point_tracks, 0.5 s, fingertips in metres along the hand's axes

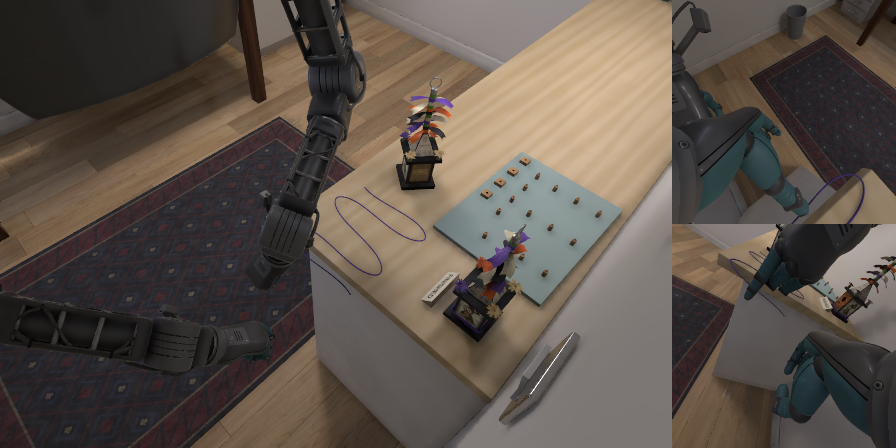R -170 259 848, -1 63 78, 88 -36 30, 9, tips 18 30 106, 18 64 108, 7 44 74, -10 40 66. L -121 84 888, 24 7 97, 75 -65 -14, 72, tips 15 12 123, 16 -106 124, 6 -44 75, -10 -40 66. Base. Camera 1612, 1 -62 -79
0: (240.4, 326.0, 0.754)
1: (243.5, 355.5, 0.843)
2: (257.1, 349.0, 0.852)
3 thumb: (0.018, 0.030, 0.106)
4 index: (0.018, 0.064, 0.108)
5 middle: (0.007, 0.044, 0.074)
6 ring: (-0.010, 0.040, 0.066)
10: (252.6, 264.0, 0.772)
11: (293.3, 248.9, 0.881)
12: (261.3, 276.6, 0.894)
13 thumb: (0.015, 0.012, 0.123)
14 index: (0.016, -0.106, 0.124)
15 middle: (0.006, -0.044, 0.075)
16 ring: (-0.010, -0.040, 0.066)
base: (0.000, 0.000, 0.000)

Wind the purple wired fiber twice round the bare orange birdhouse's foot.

0: (240.2, 325.9, 0.755)
1: (243.3, 355.4, 0.844)
2: (257.0, 348.9, 0.852)
6 ring: (-0.010, 0.040, 0.065)
10: (260.1, 261.4, 0.809)
11: (296.9, 239.6, 0.916)
12: (271.6, 270.8, 0.933)
14 index: (0.016, -0.105, 0.124)
